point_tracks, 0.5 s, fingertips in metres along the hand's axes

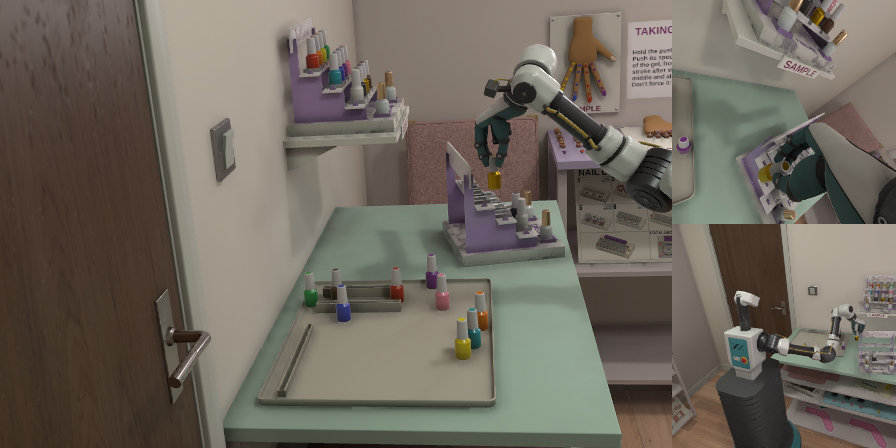R 327 -133 1770, 8 95 30, -57 -20 79, 11, tips 14 33 124, 24 58 125, 6 58 125, -10 43 56, -22 41 51. Base. Camera 691, -8 -95 -31
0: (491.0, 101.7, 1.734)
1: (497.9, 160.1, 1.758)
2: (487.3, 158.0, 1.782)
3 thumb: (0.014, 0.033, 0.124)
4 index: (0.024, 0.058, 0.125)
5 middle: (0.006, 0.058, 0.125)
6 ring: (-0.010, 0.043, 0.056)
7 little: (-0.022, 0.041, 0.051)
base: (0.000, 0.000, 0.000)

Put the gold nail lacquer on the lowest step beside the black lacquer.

0: (502.9, 96.4, 1.851)
1: (506.6, 151.0, 1.879)
2: (501.7, 149.3, 1.897)
3 thumb: (0.016, 0.044, 0.121)
4 index: (0.023, 0.052, 0.124)
5 middle: (0.006, 0.054, 0.123)
6 ring: (-0.010, 0.043, 0.055)
7 little: (-0.021, 0.042, 0.051)
